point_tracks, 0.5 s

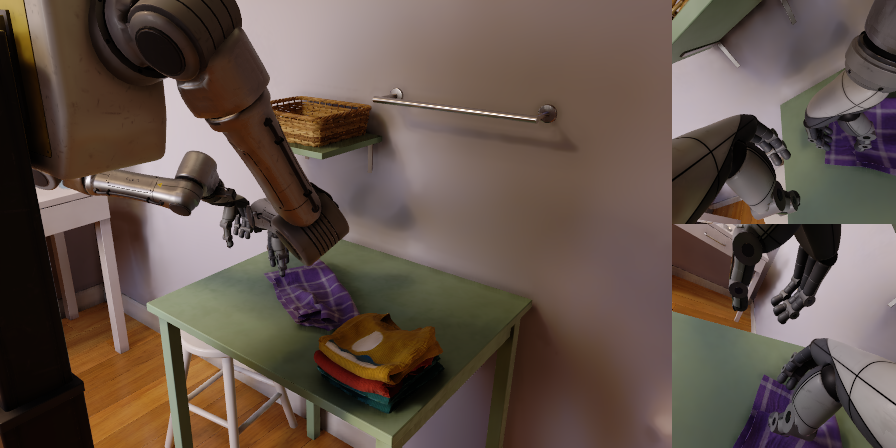R -146 108 1448, -1 92 39, -31 -38 87, 41, tips 14 24 134, 25 81 136, 6 80 135, -11 81 131. L -247 34 1432, 2 92 39, -43 36 -83, 44, tips 14 -21 134, 24 -81 136, 6 -81 135, -11 -81 131. Base. Camera 662, 0 -93 -36
0: (276.5, 222.2, 1.400)
1: (280.5, 270.8, 1.421)
2: (275.3, 260.2, 1.474)
3: (0.014, 0.024, 0.134)
4: (0.025, 0.081, 0.136)
5: (0.006, 0.080, 0.135)
6: (-0.011, 0.081, 0.131)
10: (232.9, 191.7, 1.385)
11: (229.6, 241.4, 1.405)
12: (244.1, 231.8, 1.458)
13: (0.014, -0.021, 0.134)
14: (0.024, -0.081, 0.136)
15: (0.006, -0.081, 0.135)
16: (-0.011, -0.081, 0.131)
base: (0.000, 0.000, 0.000)

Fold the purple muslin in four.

0: (294.9, 209.0, 1.360)
1: (299.3, 259.4, 1.380)
2: (292.1, 248.6, 1.434)
3: (0.014, 0.021, 0.134)
4: (0.025, 0.081, 0.135)
5: (0.007, 0.081, 0.136)
